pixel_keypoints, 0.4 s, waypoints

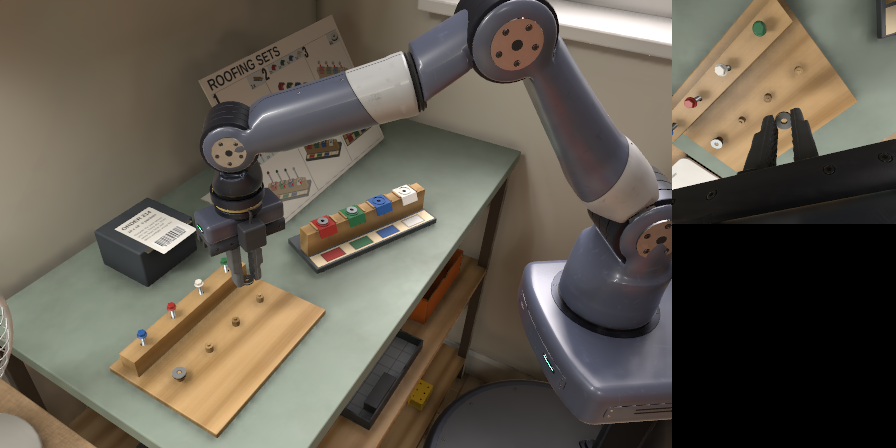R -130 72 833, -1 79 61, 83 -33 44, 17. Base. Camera 672, 1 -79 -61

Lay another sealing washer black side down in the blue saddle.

R479397605471499598487489594 B500500500
